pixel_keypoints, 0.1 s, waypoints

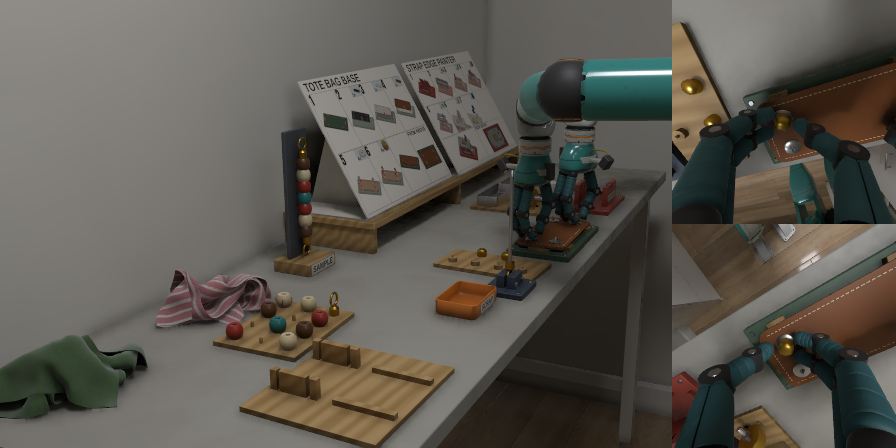R 492 -21 1660, 4 97 26, -84 17 -52, 22, tips 0 -20 146, 12 19 147, -12 19 147. L 379 9 1563, 4 96 27, 78 -20 60, 21, tips 0 19 145, 12 -18 146, -12 -19 146. Base. Camera 484, -3 -96 -27

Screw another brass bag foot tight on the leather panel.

R739397501738479505737486496t500500499i500500500m500500500 L696414500694500506694510494t500501500i500500500m500500500 B500500500
